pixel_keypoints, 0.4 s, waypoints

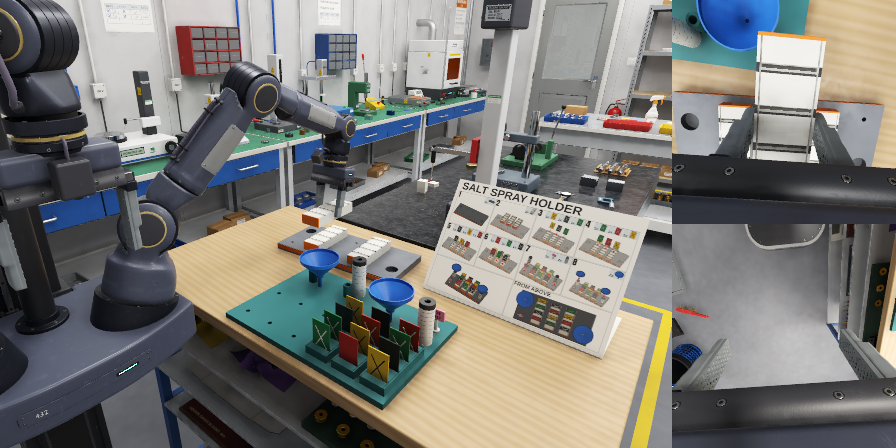R -282 35 482, 0 92 39, 65 -29 70, 110. L -21 -38 1193, -13 97 22, -80 -23 55, 55. Base. Camera 601, 0 -92 -39

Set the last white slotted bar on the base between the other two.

R218385500 L514433568500490563517498570 B500500500
